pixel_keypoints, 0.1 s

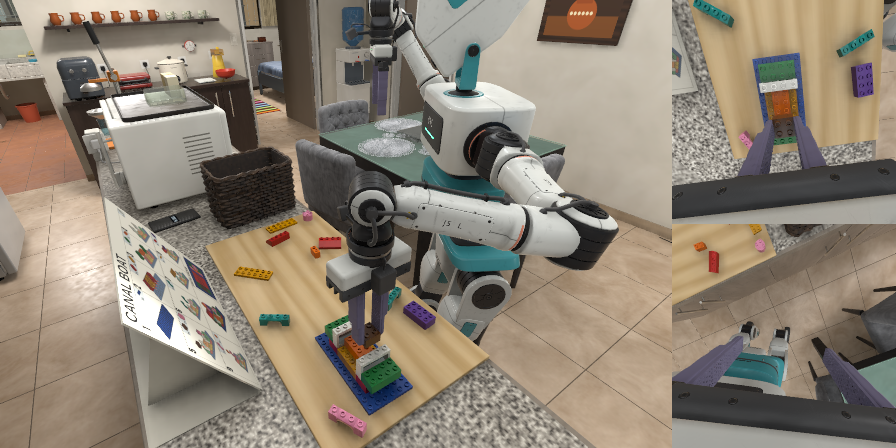R 129 -358 1089, 3 85 52, -2 -52 85, 128. L 55 185 626, 3 85 53, 85 -30 44, 30. Base. Camera 601, -3 -85 -52

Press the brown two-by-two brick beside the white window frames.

R543257500545331500539313500 L546604456553676456534693462 B500500500
